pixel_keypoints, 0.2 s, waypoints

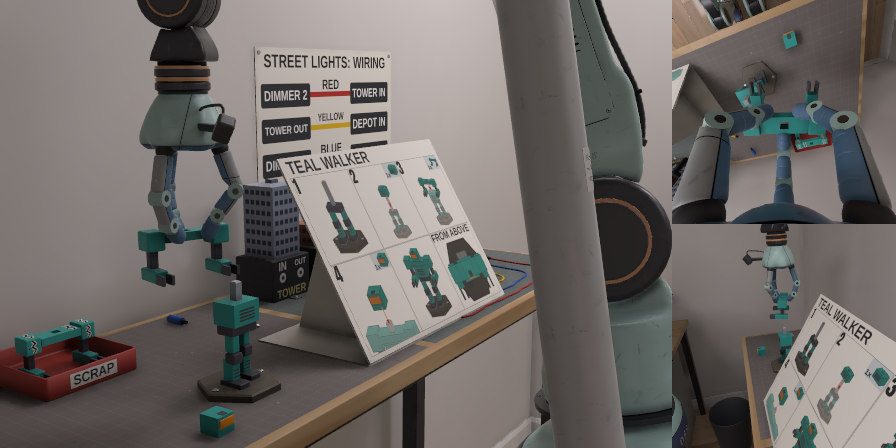R -166 5 908, 0 98 18, -99 2 -12, 30, tips 0 -22 145, 19 9 145, -23 13 147. Base. Camera 370, -1 -98 -17

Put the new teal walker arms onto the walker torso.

R398386553415535557386540548t500504499i494500498m509494497 B500500500
